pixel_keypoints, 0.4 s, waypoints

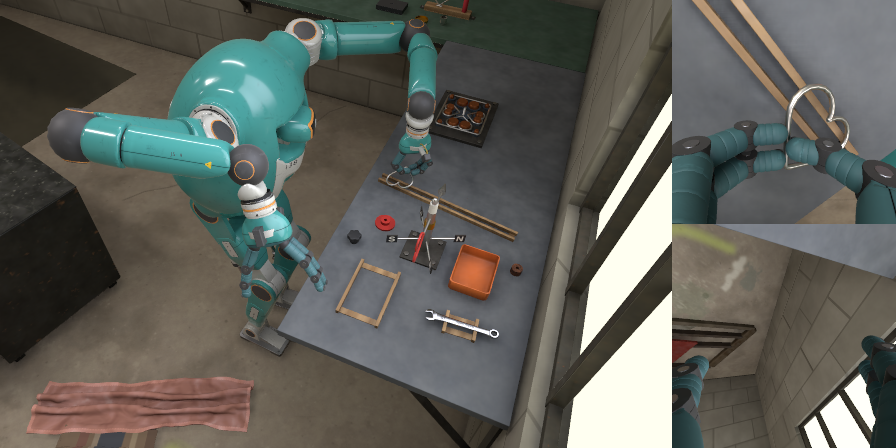R -99 114 962, 22 91 34, 96 -14 -24, 126, tips 0 -75 146, 12 74 147, -12 74 147. L 216 -149 1503, -1 66 75, -96 19 -18, 0, tips 0 10 130, 12 -6 131, -12 -6 131. Base. Camera 1075, 2 -66 -75

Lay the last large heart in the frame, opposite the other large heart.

R429502500m500500500 L579369494569419494578416495t500490493i500507496m500507496
